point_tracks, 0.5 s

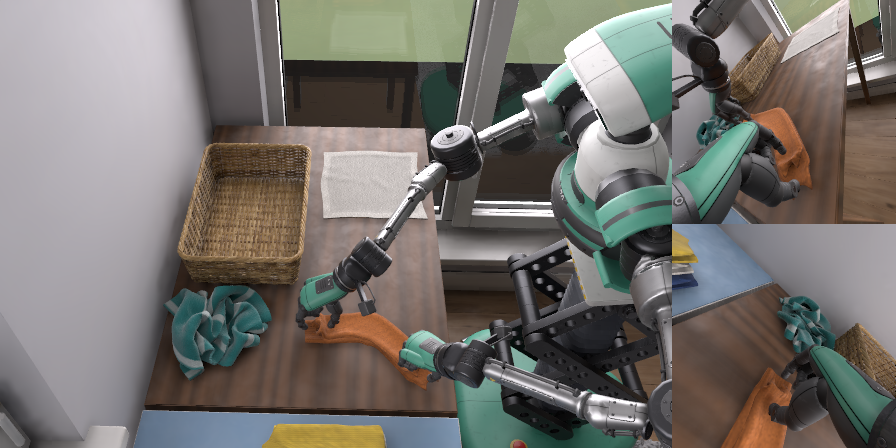R -39 213 1339, -2 69 73, -100 5 -8, 25, tips 15 19 124, 15 75 126, 6 43 74, -10 41 65, -21 39 60. L 172 286 1267, -6 64 77, 60 64 -48, 26, tips 15 -19 125, 15 -75 125, 6 -44 74, -10 -40 66, -21 -39 60. Base. Camera 1141, 0 -69 -72
0: (317.0, 288.7, 1.252)
1: (327.3, 322.7, 1.341)
2: (306.3, 323.9, 1.338)
3: (0.015, 0.019, 0.124)
4: (0.015, 0.075, 0.126)
5: (0.006, 0.043, 0.074)
6: (-0.010, 0.041, 0.065)
7: (-0.021, 0.039, 0.060)
10: (431.1, 335.4, 1.174)
11: (428.2, 373.6, 1.256)
12: (413.0, 356.8, 1.277)
13: (0.015, -0.019, 0.125)
14: (0.015, -0.075, 0.125)
15: (0.006, -0.044, 0.074)
16: (-0.010, -0.040, 0.066)
17: (-0.021, -0.039, 0.060)
base: (0.000, 0.000, 0.000)

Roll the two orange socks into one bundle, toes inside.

0: (316.0, 286.1, 1.247)
1: (326.3, 320.4, 1.336)
2: (305.4, 321.6, 1.333)
5: (0.006, 0.043, 0.075)
6: (-0.010, 0.040, 0.066)
7: (-0.021, 0.039, 0.059)
10: (432.1, 334.0, 1.168)
11: (429.1, 372.4, 1.250)
12: (414.1, 355.7, 1.271)
14: (0.015, -0.075, 0.126)
15: (0.006, -0.044, 0.075)
17: (-0.021, -0.039, 0.059)
